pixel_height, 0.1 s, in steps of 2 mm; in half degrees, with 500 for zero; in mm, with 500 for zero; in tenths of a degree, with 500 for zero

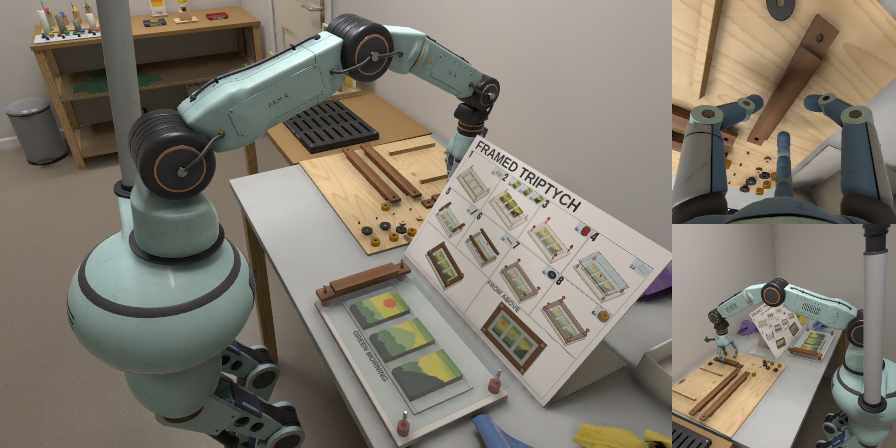R 313 627 1024, 0 100 0, 38 0 -92, 54, tips 0 -35 147, 30 17 147, -31 17 147. Base. Camera 1478, 0 59 81, 100 1 0

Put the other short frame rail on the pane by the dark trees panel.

R459186423500500500499t500501500i500500500m500500500 B500500500
